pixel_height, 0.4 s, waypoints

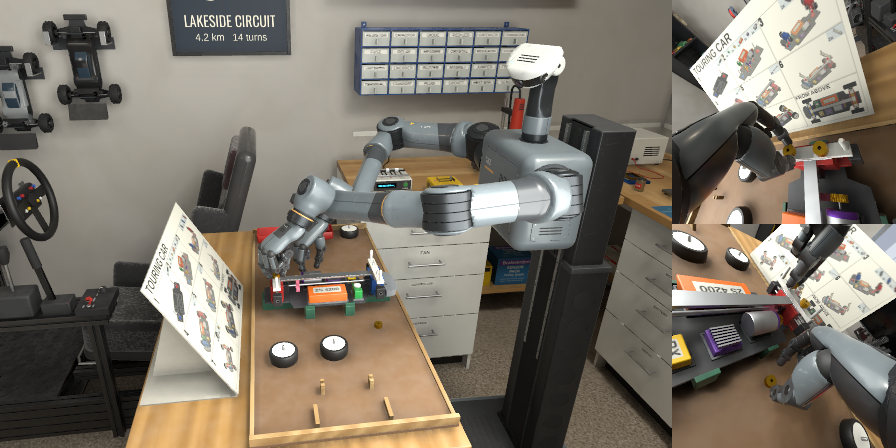R -70 684 1223, 0 100 1, -79 1 -62, 18, tips 17 22 123, 26 70 125, 6 44 75, -13 40 67. L -142 618 1068, 1 100 0, 83 -1 56, 5, tips 17 -32 123, 25 -61 124, 6 -45 63, -14 -43 56. Base. Camera 737, 0 41 91, 100 -1 0

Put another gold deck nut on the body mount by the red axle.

R308265053500500500499t500500500i500500500m500500500r500500500 L276274114500500500495t502492498i499508497m500501501r500500500 B500500500
